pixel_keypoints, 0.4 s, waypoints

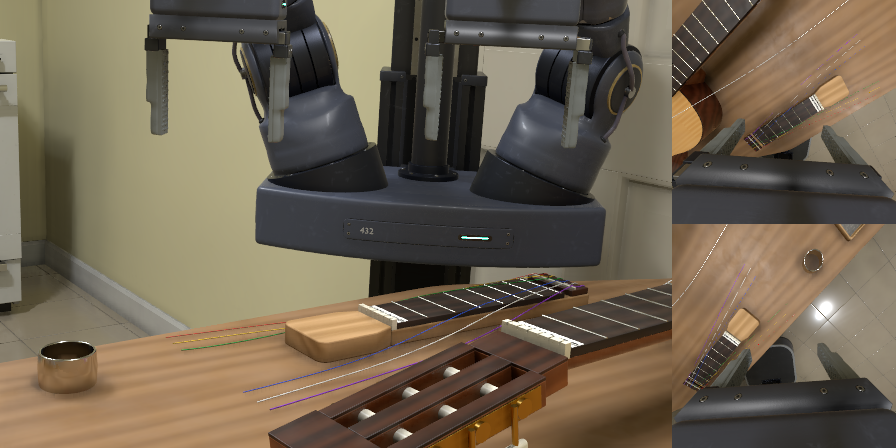R -105 -89 840, -5 97 22, -99 -7 11, 94. L 146 -84 842, -5 97 22, -100 -6 7, 110. Camera 1060, 5 -97 -22

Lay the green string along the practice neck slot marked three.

R387222500411431496359421504 L674153500589352500736364500
